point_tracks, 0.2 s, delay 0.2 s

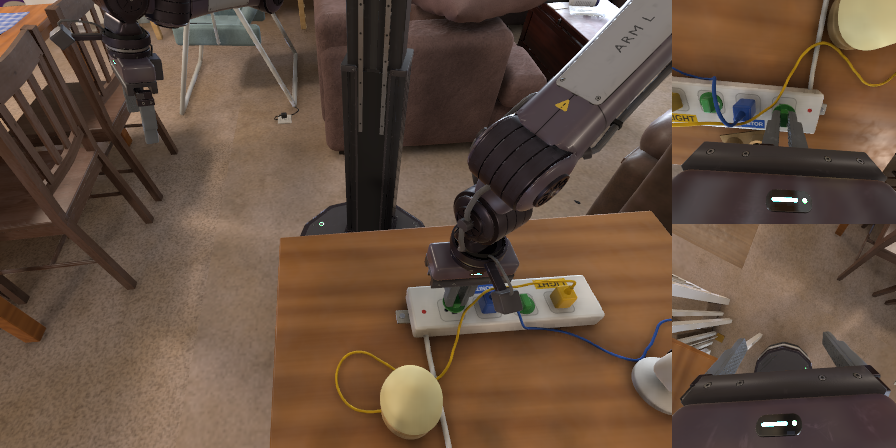R -357 -191 699, -17 73 66, -56 -62 55, 110. L 189 115 601, 4 64 77, -100 7 0, 11. Base. Camera 1382, -5 -64 -77
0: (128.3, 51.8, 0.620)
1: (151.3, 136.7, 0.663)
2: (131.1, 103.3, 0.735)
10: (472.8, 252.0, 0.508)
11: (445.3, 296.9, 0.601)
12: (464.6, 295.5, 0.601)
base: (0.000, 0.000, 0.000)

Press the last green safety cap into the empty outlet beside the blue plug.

0: (128.3, 51.9, 0.620)
1: (151.3, 136.8, 0.663)
2: (131.1, 103.4, 0.735)
10: (470.8, 256.5, 0.516)
11: (447.3, 299.9, 0.609)
12: (459.8, 298.9, 0.609)
